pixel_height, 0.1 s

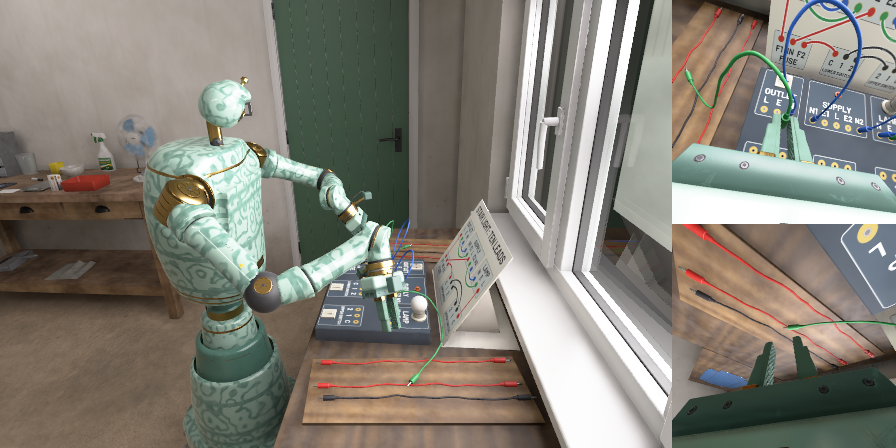R 92 592 811, 12 88 -47, 71 25 66, 25. L 99 567 1245, 66 74 -9, -14 1 -99, 11. Base. Camera 717, -2 37 93, 100 7 0

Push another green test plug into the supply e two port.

R402331114508545485500 L386248116496502476489 B500500500
